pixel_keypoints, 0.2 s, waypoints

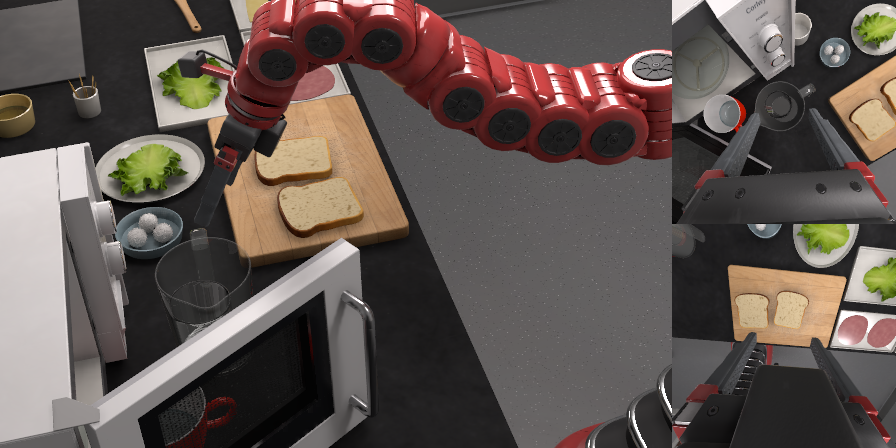R -75 -267 1578, 6 76 65, -22 -62 75, 80. L -141 -35 1326, -35 66 66, 27 -60 75, 72. Camera 1079, -6 -76 -65

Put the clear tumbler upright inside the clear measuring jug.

R438119500453243500440191500 L414339495399413498370486494
